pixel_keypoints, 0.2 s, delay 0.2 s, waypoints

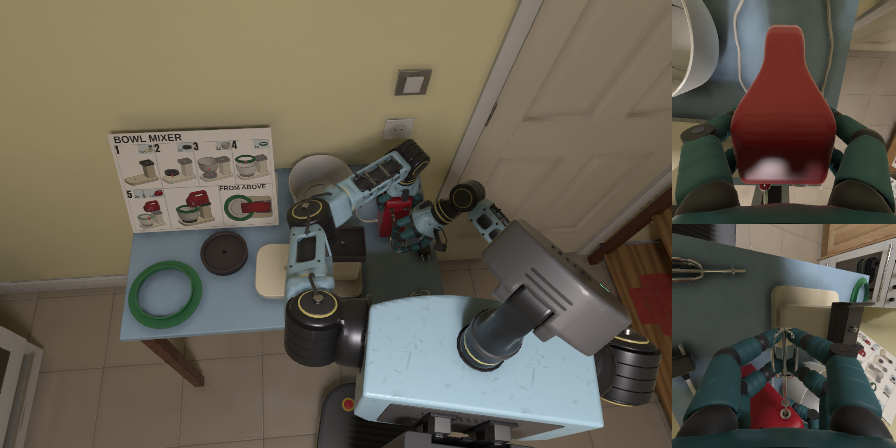R 161 47 1215, -63 51 58, -76 -27 -59, 5, tips 18 -10 130, 19 11 130, -19 10 129, -19 -8 129. L 164 -64 1304, -5 40 91, 99 -8 8, 66, tips 19 40 131, 19 -42 131, -19 -42 131, -19 41 131. Base. Camera 1244, 4 -49 -87

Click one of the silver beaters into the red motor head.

R596484505563521504558518507t500520489i500470481m500472483r500527483 L566431498572462498546465499t500476496i500536492m500537492r500464492 B500500500
